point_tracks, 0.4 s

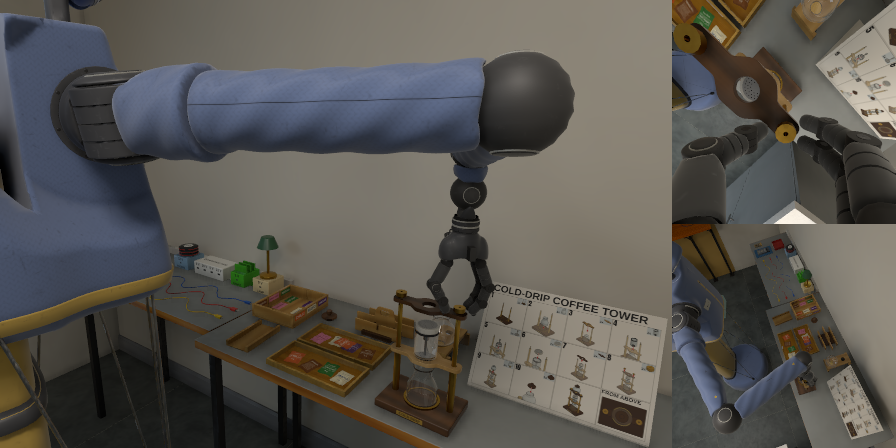R 285 187 1017, -1 97 24, 99 -2 13, 39, tips 0 -32 177, 15 29 178, -15 29 177. Base. Camera 735, 2 -97 -25
0: (461.9, 254.3, 0.987)
1: (445.3, 304.0, 1.013)
2: (469.6, 302.9, 1.020)
3: (0.000, -0.032, 0.177)
4: (0.015, 0.029, 0.178)
5: (-0.015, 0.029, 0.177)
base: (0.000, 0.000, 0.000)

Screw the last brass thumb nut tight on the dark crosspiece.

0: (462.4, 253.8, 0.985)
1: (449.0, 306.3, 0.997)
2: (466.5, 299.7, 1.034)
3: (0.000, -0.033, 0.177)
4: (0.015, 0.032, 0.178)
5: (-0.015, 0.032, 0.178)
